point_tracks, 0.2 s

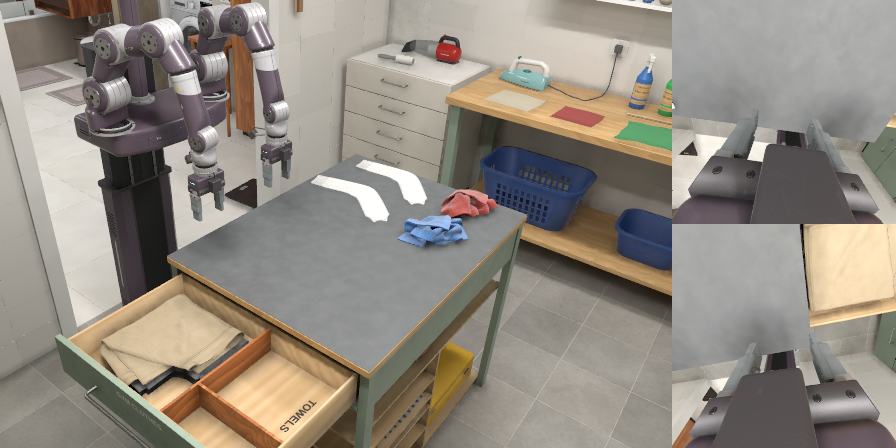R -367 -38 1728, -5 85 52, -62 39 -68, 70. L -188 -146 1916, -4 85 52, -62 38 -68, 70. Base. Camera 1911, 4 -85 -52
0: (204.9, 172.5, 1.665)
1: (219.4, 204.1, 1.759)
2: (195.5, 215.6, 1.697)
10: (275.6, 142.8, 1.853)
11: (266.1, 182.2, 1.885)
12: (285.6, 172.8, 1.946)
base: (0.000, 0.000, 0.000)

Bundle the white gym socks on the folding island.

0: (204.6, 172.7, 1.665)
1: (219.2, 204.2, 1.758)
2: (195.3, 215.8, 1.697)
10: (275.4, 142.9, 1.852)
11: (265.9, 182.4, 1.884)
12: (285.5, 172.9, 1.946)
base: (0.000, 0.039, -0.001)
